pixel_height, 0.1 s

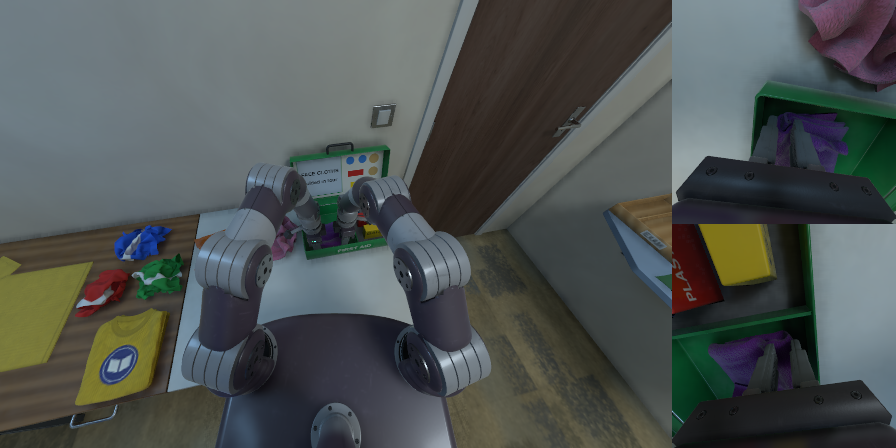R 32 780 481, -5 100 1, 20 1 -98, 21. L -79 779 455, 4 100 3, -20 -2 98, 21. Base. Head 0 54. Camera 834, 0 81 58, 100 0 0

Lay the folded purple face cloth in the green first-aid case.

R343235074500500500500 L315241075 B500500500 E500500
